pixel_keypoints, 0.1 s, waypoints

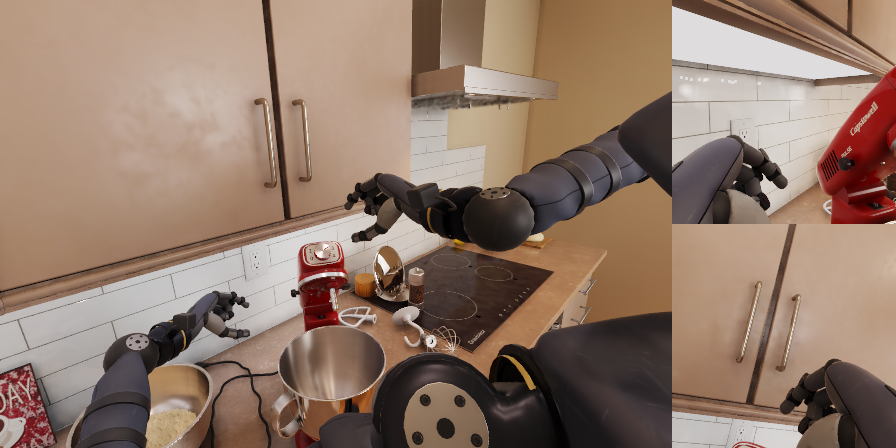R 31 -8 519, -64 46 61, -18 -86 47, 29, tips 15 16 125, 15 77 126, 6 44 74, -10 40 66, -21 39 60. L -198 202 673, 66 40 64, 20 72 -66, 32, tips 15 -14 125, 15 -79 126, 6 -44 74, -10 -40 66, -22 -39 60. Camera 650, -5 -96 -28

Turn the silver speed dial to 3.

R574433498521514496514472501t500500499i500500500m500500499r500501499l500500500 L355620501408658497407621503t500500500i500500500m500500500r500501499l500500500
